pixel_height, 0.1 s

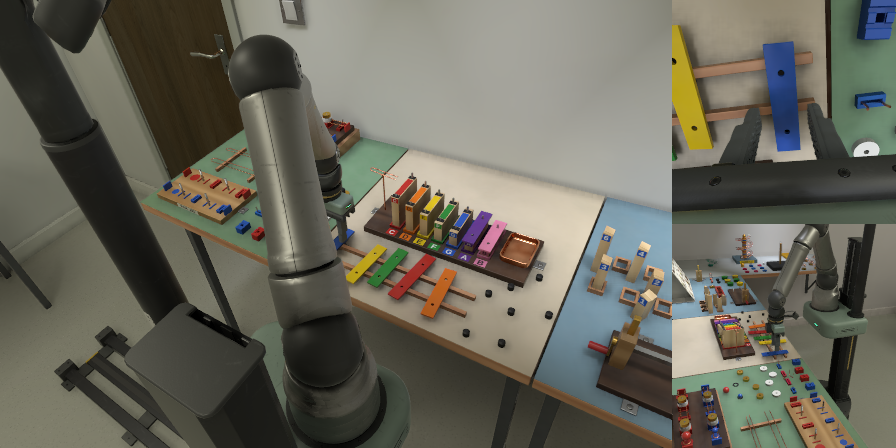R -94 758 844, 0 100 0, -80 0 60, 42. Base. Camera 810, -8 65 76, 99 12 0

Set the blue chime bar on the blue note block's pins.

R333233049500500500500 B500500500
